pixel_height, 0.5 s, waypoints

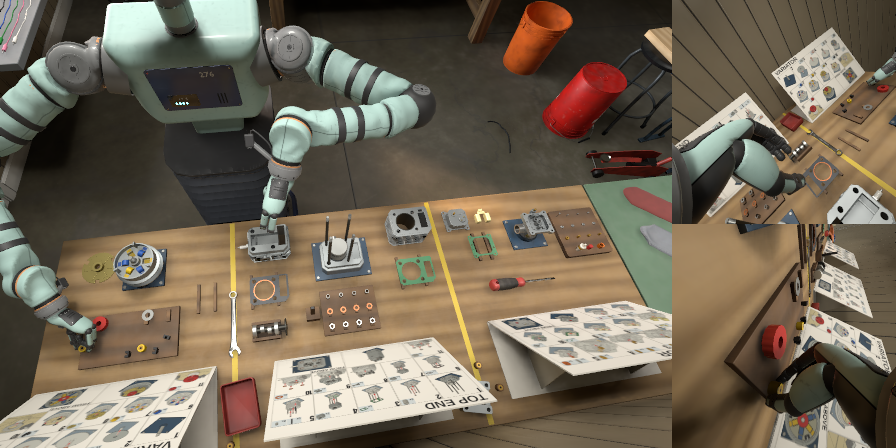R -584 942 114, -14 76 -63, 98 0 -21, 8, tips 12 24 105, 13 51 106, 6 37 62. L -119 686 355, -26 97 1, 3 0 100, 30, tips 13 -18 105, 18 -61 105, 4 -60 105. Base. Camera 965, 4 89 44, 100 -5 0

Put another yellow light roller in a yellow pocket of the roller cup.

R080342037510503497492t502511496i502488496m500500495 L266216279500500500501t500500500i500500500m500499500 B500500500
